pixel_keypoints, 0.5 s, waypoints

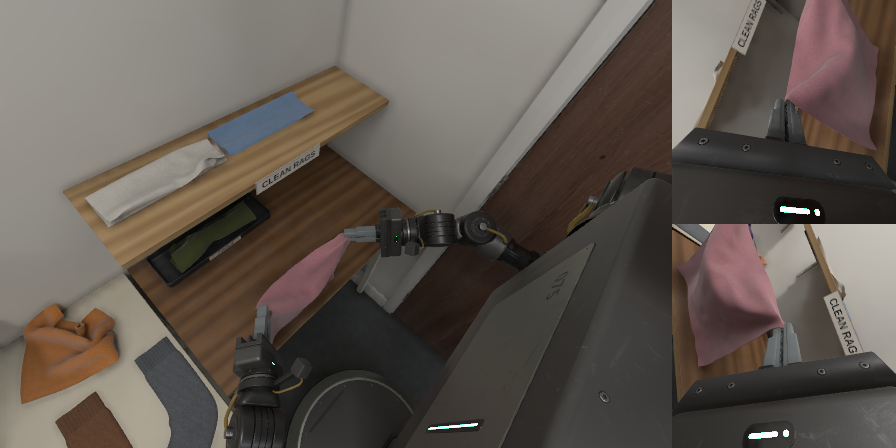R 31 26 750, -100 5 7, -8 -80 -59, 2. L -144 178 637, -10 -69 72, 22 69 69, 2. Camera 868, 13 -56 -82

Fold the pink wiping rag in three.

R564509491513516488513508493 L423721490429632488426627494
